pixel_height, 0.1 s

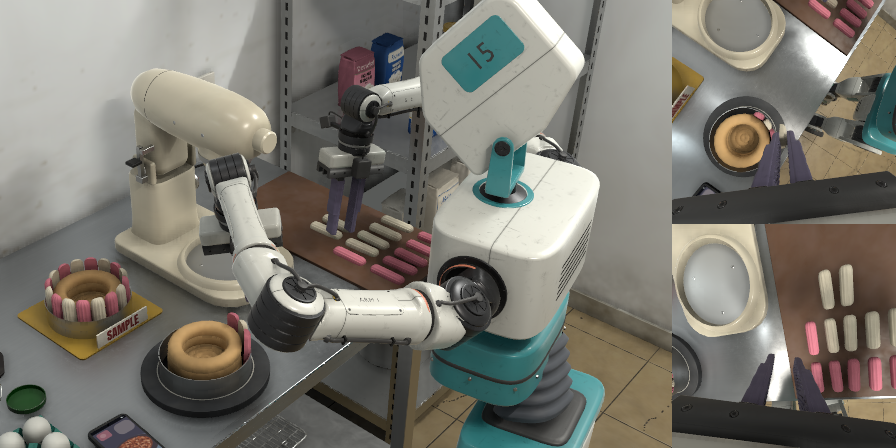R 47 1089 1705, -11 98 -15, 84 17 52, 32. L -103 1027 1391, 14 98 17, 99 -15 4, 12. Camera 1204, 2 54 84, 100 -3 0

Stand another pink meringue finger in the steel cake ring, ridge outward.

R347226088515471492500 L248298179490524513499
